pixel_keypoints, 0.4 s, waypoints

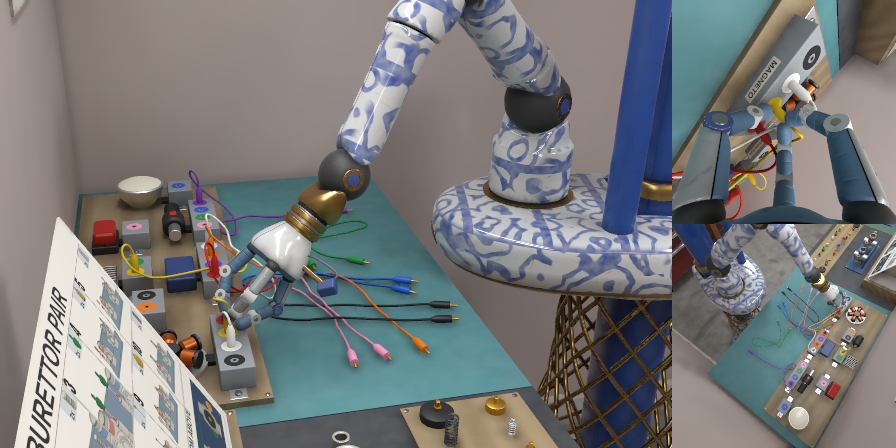R -147 125 1152, -63 77 -3, -61 -53 -59, 12, tips 0 -24 147, 9 4 141, -7 5 141. Base. Camera 1476, 1 -91 -41

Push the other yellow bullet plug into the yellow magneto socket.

R448534498404642501386625499t500507498i502502503m498501502 B500500500
